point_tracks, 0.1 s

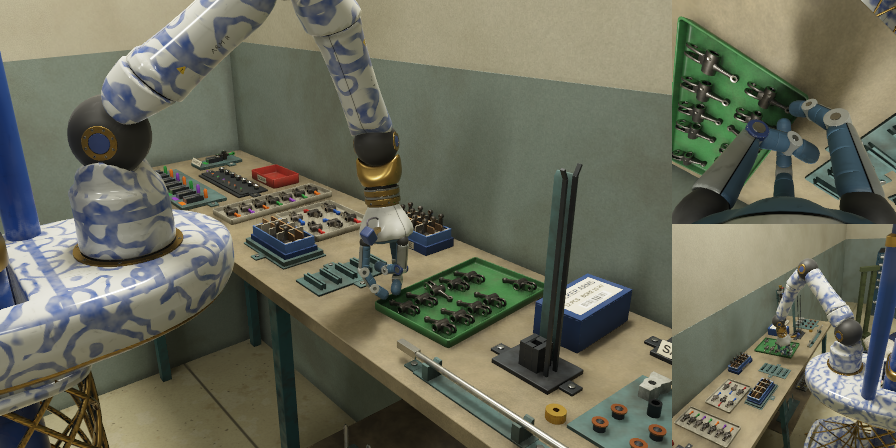R 97 112 1077, 12 98 17, -62 -6 79, 24, tips 0 28 102, 13 8 146, -13 8 147. Base. Camera 539, -4 -93 -37
0: (384.1, 220.1, 1.057)
1: (400.7, 290.4, 1.060)
2: (383.2, 286.7, 1.095)
3: (0.000, 0.028, 0.102)
4: (0.013, 0.008, 0.146)
5: (-0.013, 0.008, 0.147)
base: (0.000, 0.000, 0.000)

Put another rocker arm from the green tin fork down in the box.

0: (387.1, 229.6, 1.054)
1: (403.9, 300.0, 1.058)
2: (386.3, 296.1, 1.092)
5: (-0.014, 0.008, 0.146)
